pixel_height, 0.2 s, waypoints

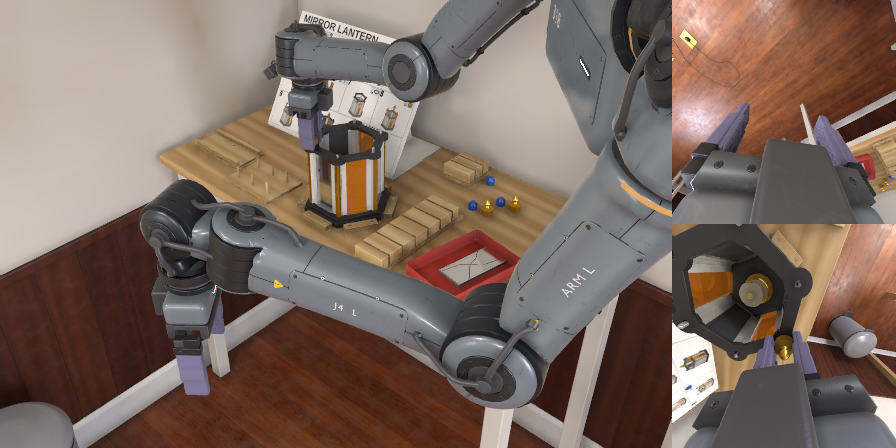R -71 743 1330, 0 100 0, -37 0 -93, 26. L -183 671 658, 0 100 0, 5 0 100, 94. Base. Camera 917, -2 58 81, 100 3 0

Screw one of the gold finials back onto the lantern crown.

R311139175500559500511 L205353247 B500500500
